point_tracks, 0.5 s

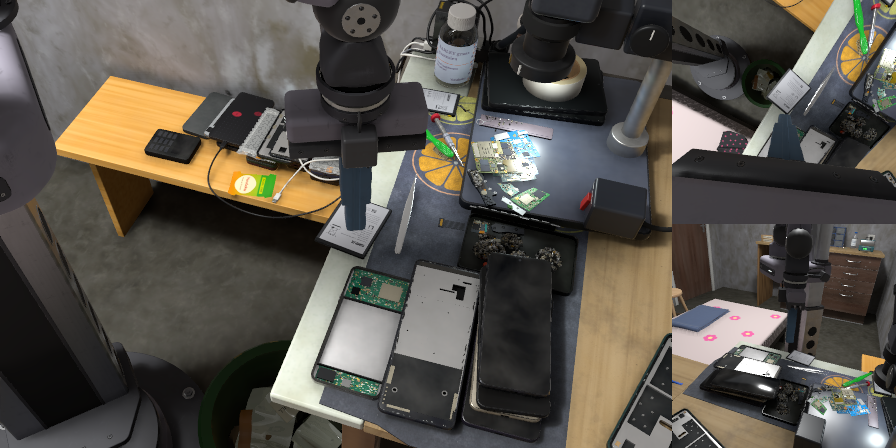R 21 -9 756, 2 63 78, 100 -8 4, 0. Camera 656, 0 -63 -78
0: (354.4, 135.6, 0.662)
1: (345.1, 215.4, 0.755)
2: (363.2, 214.0, 0.756)

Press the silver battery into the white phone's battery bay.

0: (351.9, 130.6, 0.679)
1: (305.4, 224.9, 0.759)
2: (399.6, 193.3, 0.784)
